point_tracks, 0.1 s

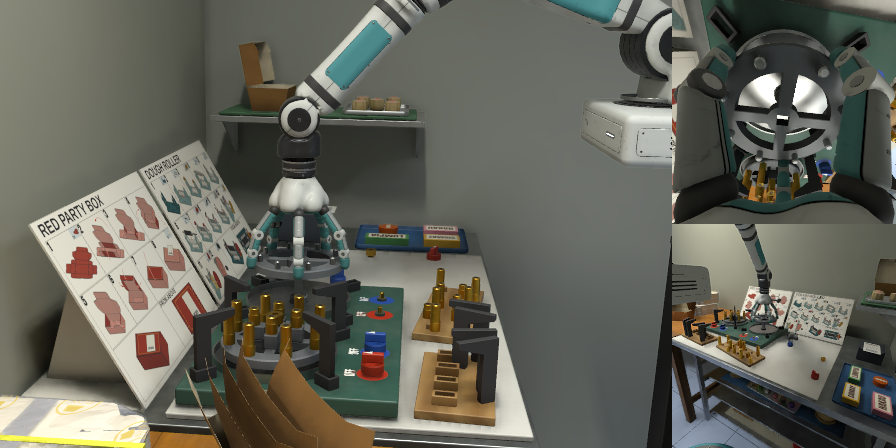R -66 60 1437, -1 97 24, 62 19 -76, 155, tips 0 -88 147, 80 -27 147, 49 68 148, -51 68 147, -83 -27 146. Base. Camera 525, 2 -97 -24
0: (298.1, 191.0, 1.408)
1: (271.2, 246.0, 1.503)
2: (327.8, 267.7, 1.370)
3: (0.000, -0.088, 0.147)
4: (0.080, -0.027, 0.147)
5: (0.049, 0.068, 0.148)
6: (-0.051, 0.068, 0.147)
7: (-0.083, -0.027, 0.146)
base: (0.000, 0.000, 0.000)

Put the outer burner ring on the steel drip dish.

0: (298.6, 191.9, 1.408)
1: (273.5, 247.5, 1.497)
2: (325.4, 267.8, 1.375)
3: (0.000, -0.062, 0.151)
4: (0.033, -0.009, 0.148)
5: (0.021, 0.030, 0.149)
6: (-0.022, 0.029, 0.149)
7: (-0.034, -0.010, 0.148)
